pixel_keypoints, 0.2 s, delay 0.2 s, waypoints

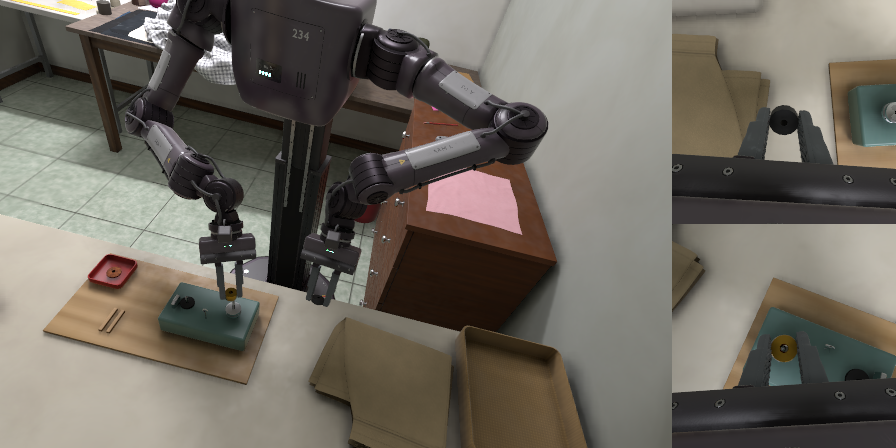R -225 145 822, 2 98 18, -94 8 -32, 24. L -35 151 793, -27 95 18, -94 -30 15, 27. Camera 840, 17 -72 -67

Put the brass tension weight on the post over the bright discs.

R393520501405600499388604502 L498525500474602499490611501
